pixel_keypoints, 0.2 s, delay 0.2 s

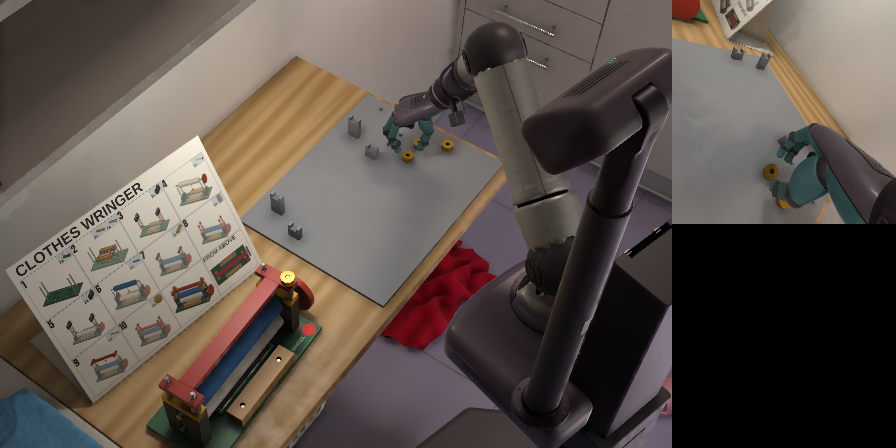R 155 -168 2030, 0 63 78, -100 -6 5, 31, tips 15 24 124, 24 70 126, 6 70 125, -10 40 66, -22 39 59. Base. Camera 1534, 0 -63 -78

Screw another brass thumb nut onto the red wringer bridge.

R574336511581396511560395511t500500500r500500500l500500500 B500500500
